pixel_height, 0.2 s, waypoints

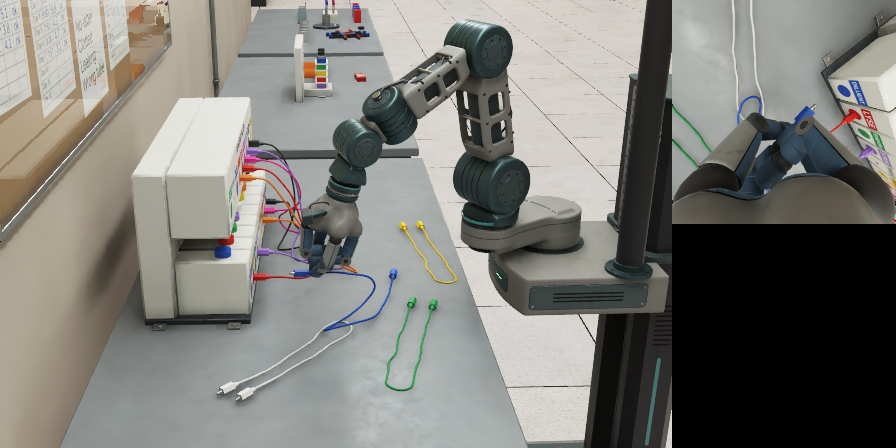R -40 685 1477, -28 96 -1, -18 -5 98, 0, tips 0 7 148, -23 0 94, 0 22 156, 16 0 122. Base. Camera 789, 0 37 93, 100 1 0

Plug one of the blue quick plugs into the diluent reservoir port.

R292284066496518502500t500506495i499500504m500485493r508500484 B500500500
